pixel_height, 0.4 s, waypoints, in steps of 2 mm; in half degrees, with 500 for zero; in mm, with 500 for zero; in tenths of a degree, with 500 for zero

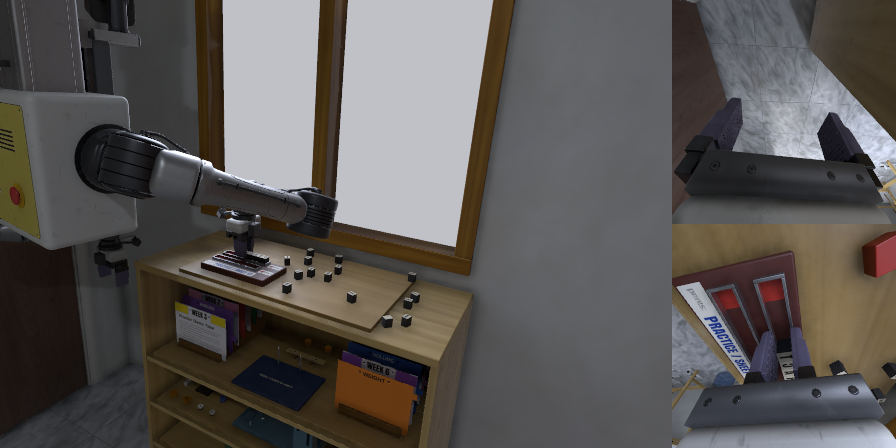R -243 469 1202, 0 100 0, 46 0 89, 19. L -694 632 1317, 0 100 0, 82 0 -58, 94. Base. Camera 1326, 2 29 96, 100 -6 0

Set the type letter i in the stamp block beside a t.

R243248432500500500515 L113276347 B500500500
